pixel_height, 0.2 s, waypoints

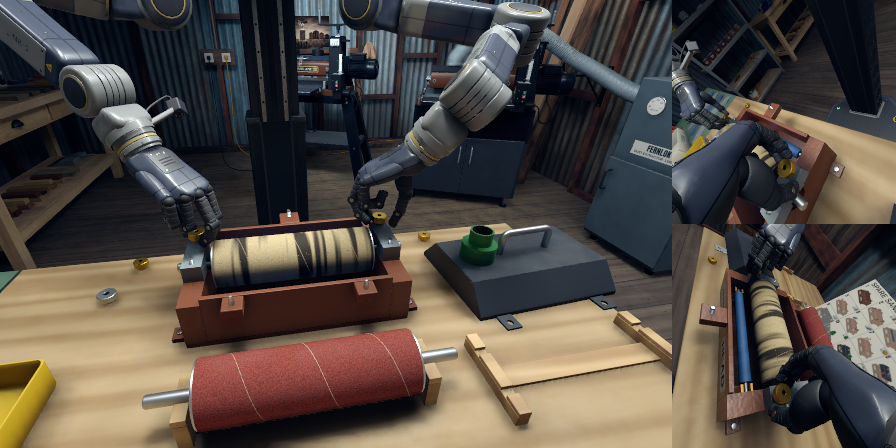R -221 281 481, -1 100 1, 90 1 -44, 28, tips 15 25 125, 24 68 126, 6 69 125, -10 40 66, -21 39 60. L 76 281 533, -1 100 0, 93 1 -36, 29, tips 15 -25 125, 24 -68 126, 7 -69 125, -10 -40 65, -22 -40 58. Base. Camera 397, 0 48 88, 100 0 0

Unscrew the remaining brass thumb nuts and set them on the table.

R196232115501523500501t500501500m500500501r500500500l500500500 L379216117500523500501t500500500i500500500m500500500r500500501l500500500 B500500500
